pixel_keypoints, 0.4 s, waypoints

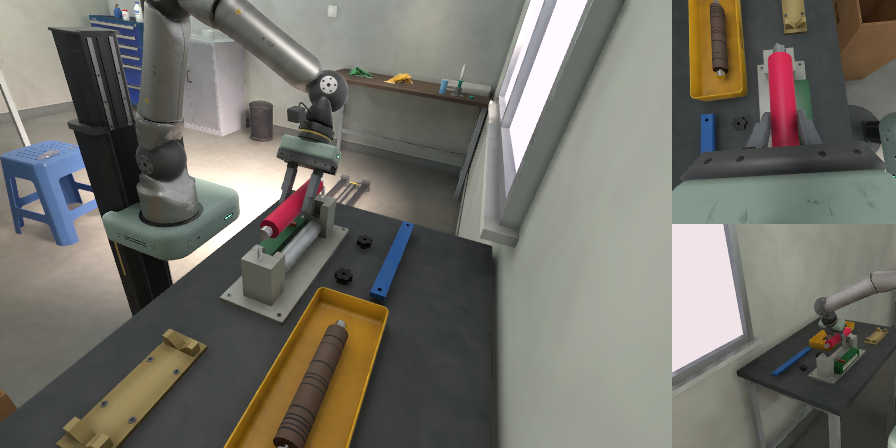R -79 -41 659, -29 96 2, -92 -28 27, 37. Camera 1270, 10 -84 -53

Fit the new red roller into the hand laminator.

R477396525465485533456481517
